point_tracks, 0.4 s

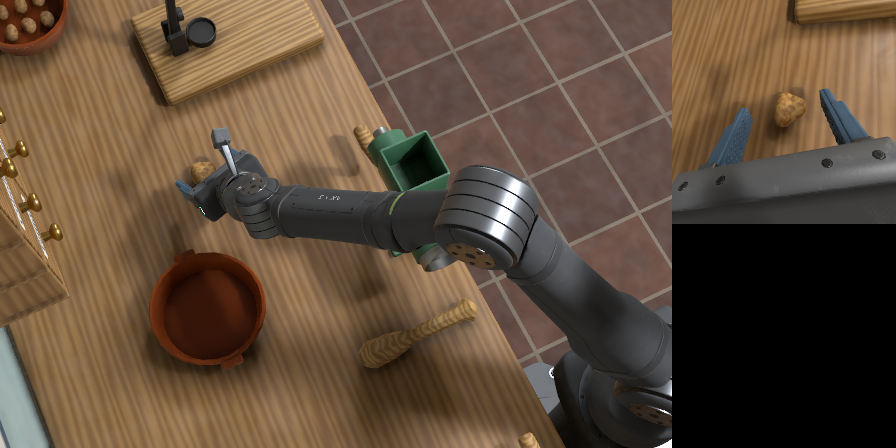R -210 -86 1712, -48 -28 83, 75 -62 23, 78. Camera 1618, -1 -35 -94
0: (234.0, 188.7, 1.613)
1: (179.6, 188.2, 1.701)
2: (227.5, 150.9, 1.723)

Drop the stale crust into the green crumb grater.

0: (232.3, 191.5, 1.640)
1: (178.7, 190.9, 1.728)
2: (225.8, 154.1, 1.750)
